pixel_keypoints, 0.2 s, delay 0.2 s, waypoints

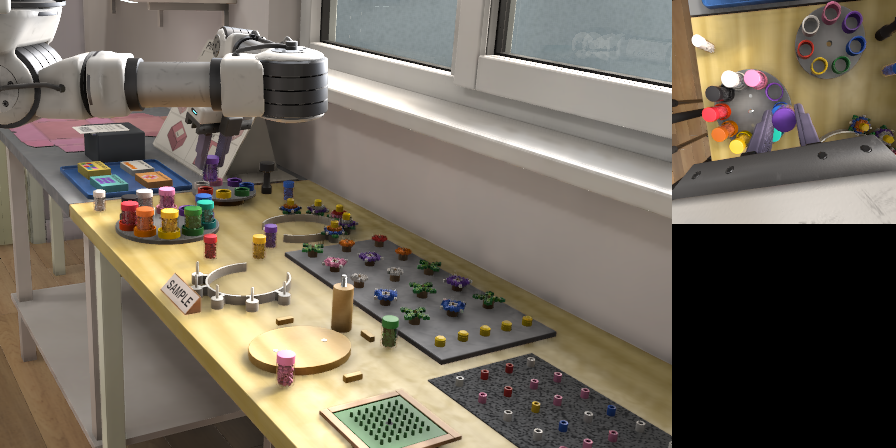R -229 -116 1529, -28 81 52, 75 -16 64, 29. Base. Camera 488, 5 -95 -31

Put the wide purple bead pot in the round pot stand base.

R369345521345432517362427518 B500500500
